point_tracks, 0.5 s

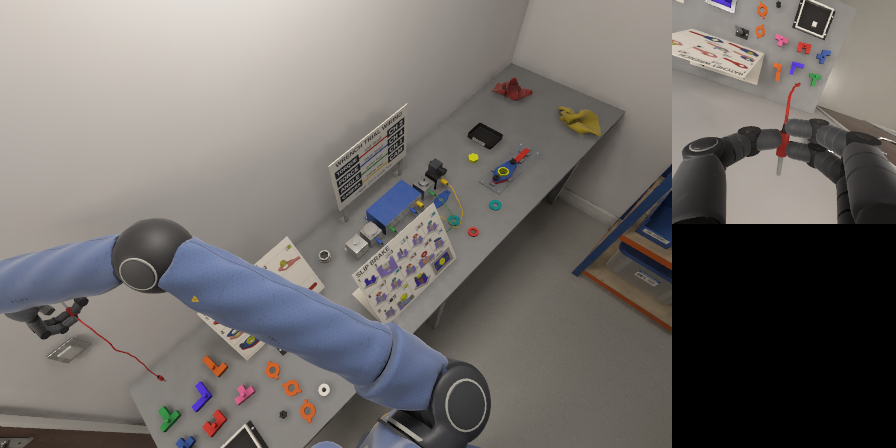R -682 237 956, 14 51 85, -53 76 -37, 3, tips 0 -14 158, 15 11 160, -15 13 161. Base. Camera 2245, -14 -51 -85
0: (35.3, 298.2, 0.854)
1: (77.1, 310.0, 0.960)
2: (70.0, 317.6, 0.951)
3: (0.000, -0.014, 0.158)
4: (0.015, 0.011, 0.160)
5: (-0.015, 0.013, 0.161)
base: (0.000, 0.000, 0.000)

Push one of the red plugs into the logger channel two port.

0: (35.6, 298.4, 0.854)
1: (77.0, 310.7, 0.960)
2: (70.9, 317.2, 0.952)
3: (0.000, 0.003, 0.147)
4: (0.015, -0.002, 0.152)
5: (-0.015, -0.004, 0.151)
